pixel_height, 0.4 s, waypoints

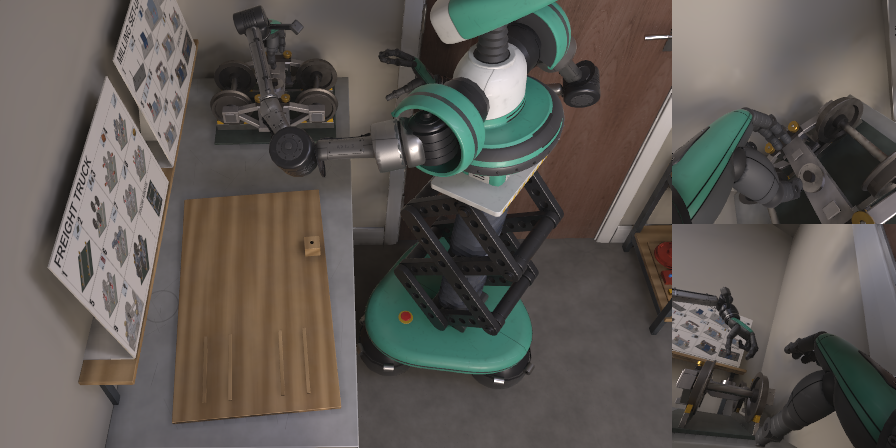R 132 1209 1428, -98 15 -12, -17 -95 25, 96, tips 15 -12 123, 21 106 124, 4 106 125, -13 107 122, -28 104 102. L -162 1098 1385, 3 100 5, -16 5 -99, 46, tips 15 -16 124, 24 -77 125, 7 -77 125, -10 -40 66, -21 -39 59. Base. Camera 1299, -1 79 61, 100 1 0

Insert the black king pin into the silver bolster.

R386077091t500500500i500500500m500500500r500500500l500500500 L286044237500500500499t500500500i500500500m500500500r500500500l500500499 B500500500
